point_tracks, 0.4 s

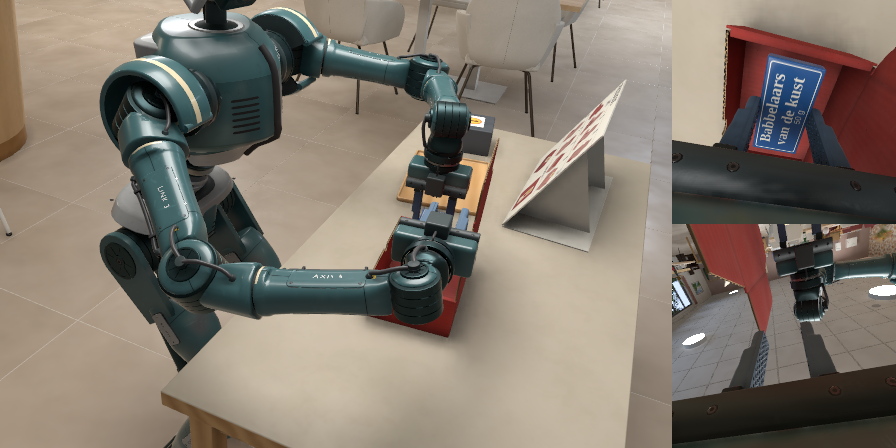R 167 -14 957, 33 -48 81, -94 -21 26, 35. L 182 -5 1230, -7 85 53, 94 23 -24, 49. Base. Camera 746, 7 -85 -52
0: (430.5, 255.1, 0.860)
1: (465.6, 217.2, 0.950)
2: (429.2, 209.4, 0.964)
10: (440.3, 164.1, 1.167)
11: (448.0, 224.5, 1.222)
12: (412.7, 216.1, 1.239)
base: (0.000, 0.000, 0.000)

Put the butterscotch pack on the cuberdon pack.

0: (430.4, 255.1, 0.859)
1: (465.5, 217.2, 0.950)
2: (429.1, 209.4, 0.964)
10: (432.6, 205.5, 1.148)
11: (438.6, 264.5, 1.203)
12: (407.9, 256.9, 1.217)
